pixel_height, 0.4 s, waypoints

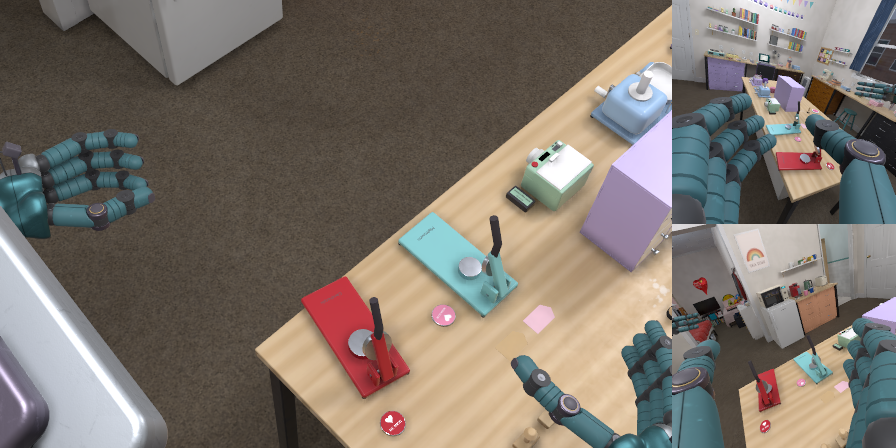R 409 1221 537, -33 7 94, 91 29 30, 202, tips 0 -119 232, 37 116 235, 0 116 235, -37 116 235. L -350 1220 874, 95 7 32, 33 -24 -92, 67, tips 0 50 238, 37 -62 239, 0 -44 239, -37 -25 238. Camera 1701, 1 84 54, 100 -1 0

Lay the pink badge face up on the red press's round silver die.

R588358481500500500500 L132180479500500500479t500486494i500509497m500508496r500525490
